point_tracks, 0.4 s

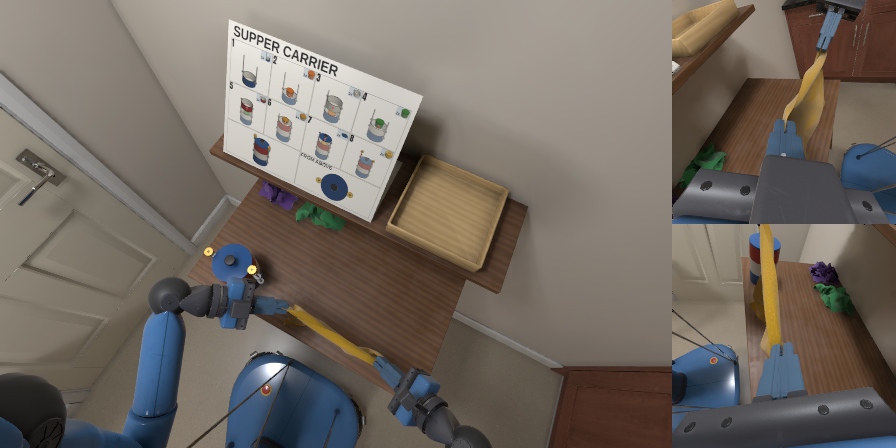R 101 307 716, -54 -32 78, 51 -86 0, 2. L -120 183 722, 87 20 44, -23 97 3, 2. Base. Camera 1037, 2 -40 -92
0: (421.8, 404.3, 0.623)
1: (378.4, 367.6, 0.716)
2: (383.6, 358.9, 0.716)
10: (224.8, 300.7, 0.668)
11: (279.3, 310.5, 0.722)
12: (281.6, 301.0, 0.721)
base: (0.000, 0.000, 0.000)

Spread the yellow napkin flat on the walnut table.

0: (425.2, 408.7, 0.629)
1: (381.1, 373.5, 0.722)
2: (385.5, 365.4, 0.723)
10: (220.9, 298.4, 0.671)
11: (275.3, 312.2, 0.718)
12: (277.8, 303.4, 0.719)
